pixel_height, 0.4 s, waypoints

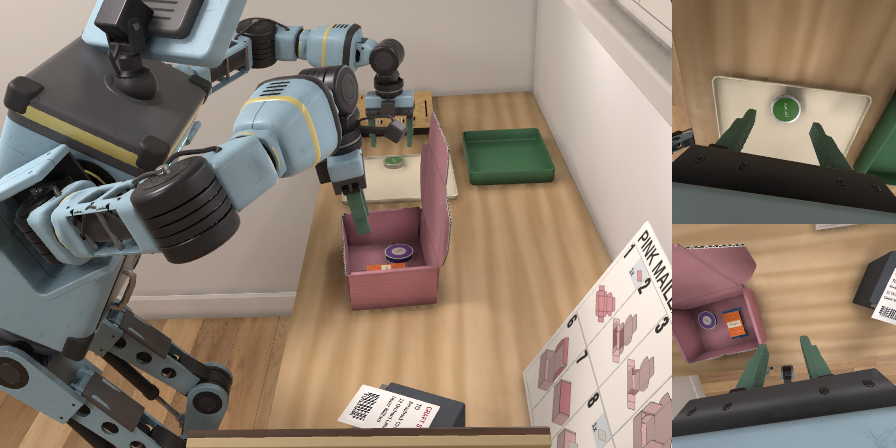R -6 540 996, 17 99 0, 1 -1 -100, 44. L 76 697 1661, 0 100 -1, 99 0 -16, 75. Base. Camera 764, -4 48 88, 100 8 0

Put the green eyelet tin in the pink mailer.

R361217224 L393159018501500500500 B500500500
